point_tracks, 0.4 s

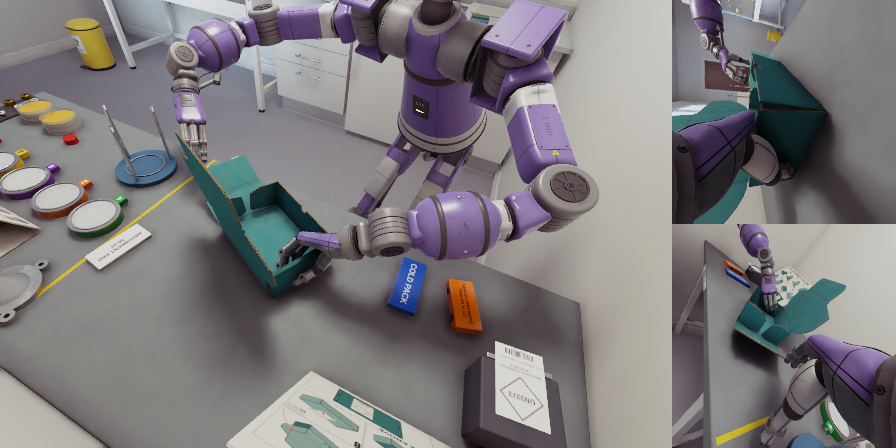R -355 -193 815, -11 85 52, 39 52 -76, 96, tips 15 -11 123, 21 104 125, 4 104 125, -12 104 121. L -84 109 635, -58 79 18, 67 59 -45, 5, tips 15 -40 123, 21 -59 124, 4 -61 124, -12 -61 121. Base. Camera 1378, 8 -67 -74
0: (193.2, 100.9, 0.752)
1: (197.8, 142.1, 0.859)
2: (200.6, 157.1, 0.771)
3: (0.015, -0.011, 0.123)
4: (0.021, 0.104, 0.125)
5: (0.004, 0.104, 0.125)
6: (-0.012, 0.104, 0.121)
10: (327.7, 230.3, 0.613)
11: (297.3, 280.9, 0.629)
12: (289.8, 272.6, 0.641)
13: (0.015, -0.040, 0.123)
14: (0.021, -0.059, 0.124)
15: (0.004, -0.061, 0.124)
16: (-0.012, -0.061, 0.121)
base: (0.000, 0.000, 0.000)

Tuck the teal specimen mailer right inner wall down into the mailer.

0: (204.4, 110.2, 0.768)
1: (208.0, 148.3, 0.874)
2: (209.3, 164.4, 0.794)
3: (0.015, -0.005, 0.124)
4: (0.021, 0.099, 0.125)
5: (0.004, 0.099, 0.125)
6: (-0.012, 0.100, 0.121)
10: (328.3, 233.2, 0.618)
11: (296.9, 282.6, 0.633)
12: (291.0, 276.0, 0.642)
13: (0.017, -0.052, 0.119)
14: (0.021, -0.052, 0.122)
15: (0.004, -0.058, 0.123)
16: (-0.012, -0.059, 0.121)
